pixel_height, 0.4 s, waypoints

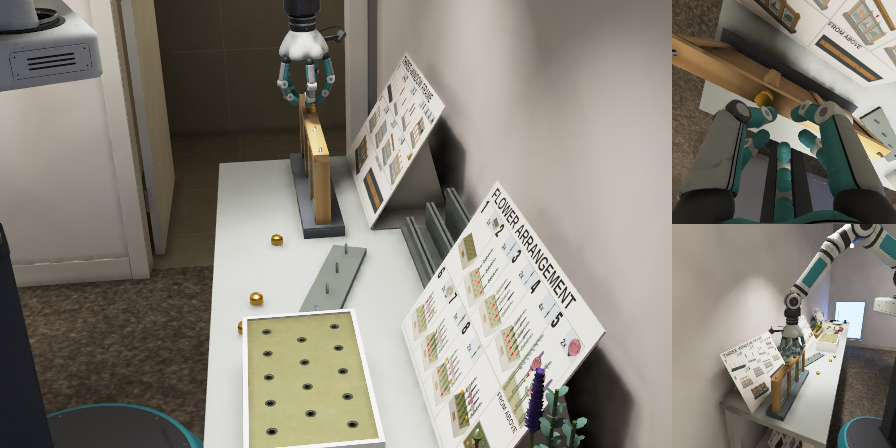R -78 551 1711, 0 100 0, -32 0 -95, 39, tips 0 -27 147, 26 -8 147, 16 22 147, -16 22 146, -26 -8 147. Base. Camera 784, -1 45 89, 100 2 0

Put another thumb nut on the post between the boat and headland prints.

R291129208500444500501t500500500i501500500m500500500r500500501l500500500 B500500500
